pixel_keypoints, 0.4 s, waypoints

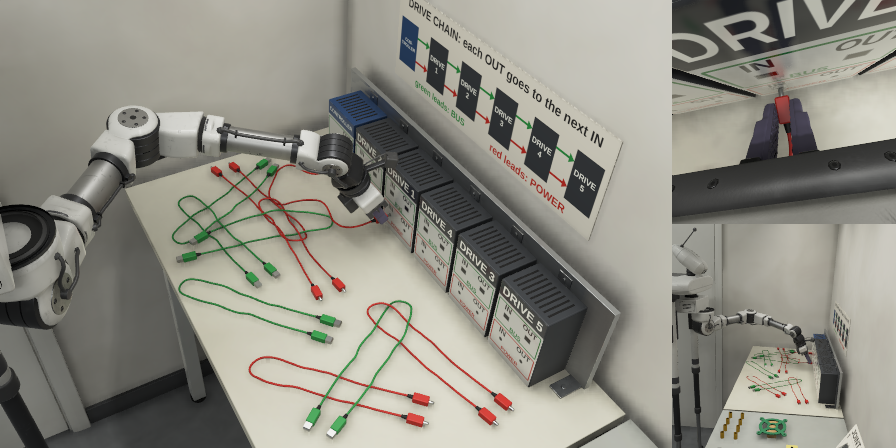R 90 -20 1498, 42 48 77, 48 60 -64, 14. Base. Camera 1053, 1 -74 -68

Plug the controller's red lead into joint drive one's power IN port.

R525438504546477501550487506 B500500500
